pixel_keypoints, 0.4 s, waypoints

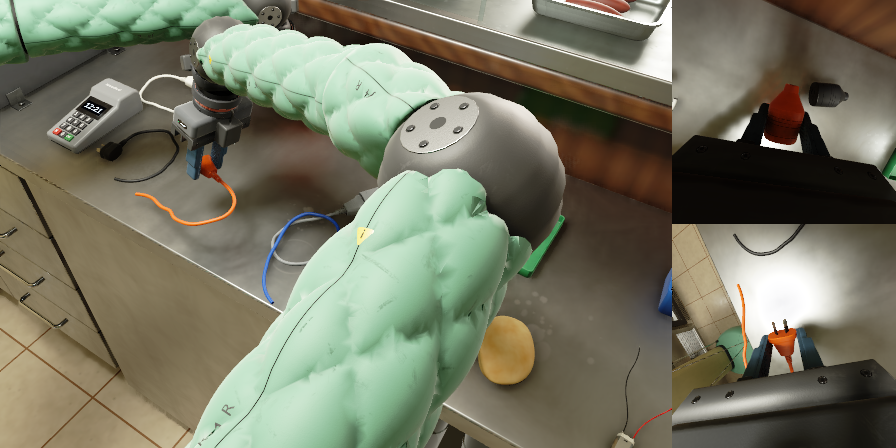R -205 -92 929, -28 65 71, 64 -42 64, 35. L -70 -233 1083, 20 51 84, 87 30 -39, 41. Camera 698, 0 -69 -72

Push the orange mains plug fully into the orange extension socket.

R417296475360382444381379450 L418209413467282417443280421
